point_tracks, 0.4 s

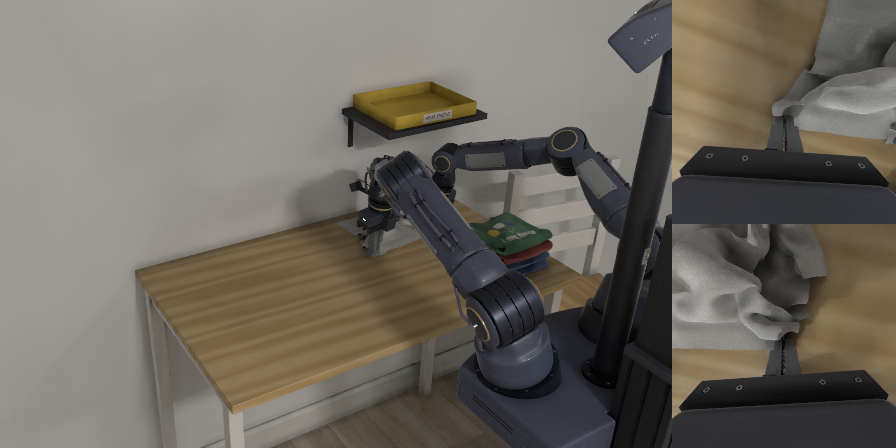R 251 13 2062, -17 81 56, 70 -30 65, 2. L 99 60 1950, -10 83 55, 73 -31 61, 2. Base. Camera 985, 2 -88 -47
0: (437.3, 191.2, 1.995)
1: (424.1, 229.1, 2.055)
2: (429.1, 226.6, 2.069)
10: (379.6, 207.1, 1.885)
11: (376.2, 244.7, 1.957)
12: (370.2, 247.6, 1.943)
base: (0.000, 0.000, 0.000)

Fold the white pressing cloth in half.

0: (435.0, 190.8, 1.954)
1: (421.7, 226.9, 2.025)
2: (427.3, 224.8, 2.035)
10: (374.7, 205.6, 1.853)
11: (371.0, 241.3, 1.933)
12: (364.6, 245.2, 1.918)
